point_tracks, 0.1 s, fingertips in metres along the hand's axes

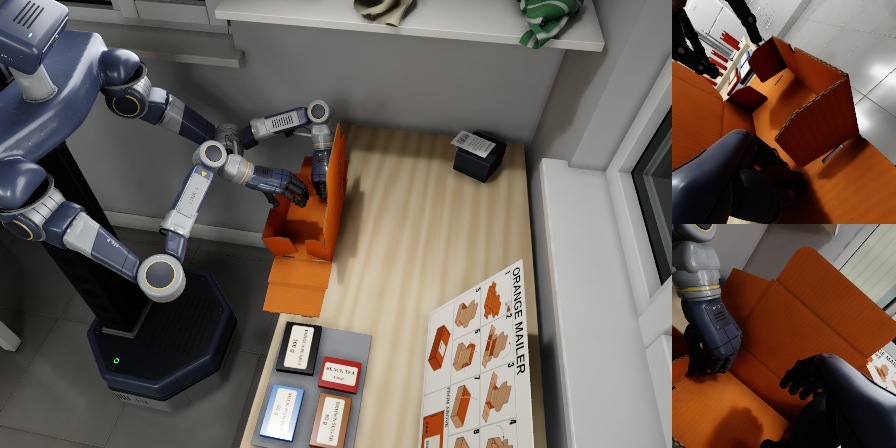R -122 -64 1289, 32 61 72, 95 -20 -25, 62, tips 15 9 125, 21 85 126, 4 85 126, -12 86 122, -27 89 109. L -28 -89 1456, 23 67 71, 17 -74 65, 0, tips 18 -43 122, 21 -55 125, 5 -55 124, -12 -54 121, -27 -57 109. Base. Camera 1872, -1 -65 -76
0: (268.9, 166.4, 1.202)
1: (273.9, 201.7, 1.300)
2: (302.8, 194.9, 1.279)
3 thumb: (0.015, 0.009, 0.125)
4 index: (0.021, 0.085, 0.126)
5 middle: (0.004, 0.085, 0.126)
6 ring: (-0.012, 0.086, 0.122)
7 little: (-0.027, 0.089, 0.109)
10: (315.1, 161.7, 1.372)
11: (326.2, 190.2, 1.463)
12: (325.0, 195.0, 1.450)
13 thumb: (0.018, -0.043, 0.122)
14 index: (0.021, -0.055, 0.125)
15 middle: (0.005, -0.055, 0.124)
16 ring: (-0.012, -0.054, 0.121)
17 little: (-0.027, -0.057, 0.109)
base: (0.000, 0.000, 0.000)

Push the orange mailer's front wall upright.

0: (260.7, 162.8, 1.235)
1: (266.0, 197.5, 1.332)
2: (294.3, 190.8, 1.312)
3 thumb: (0.015, 0.008, 0.125)
4 index: (0.021, 0.086, 0.126)
5 middle: (0.004, 0.086, 0.126)
7 little: (-0.027, 0.089, 0.110)
10: (315.8, 165.9, 1.383)
11: (326.4, 193.7, 1.476)
12: (325.2, 198.5, 1.463)
13 thumb: (0.018, -0.058, 0.116)
14 index: (0.020, -0.045, 0.122)
15 middle: (0.005, -0.053, 0.123)
16 ring: (-0.012, -0.053, 0.120)
17 little: (-0.028, -0.056, 0.109)
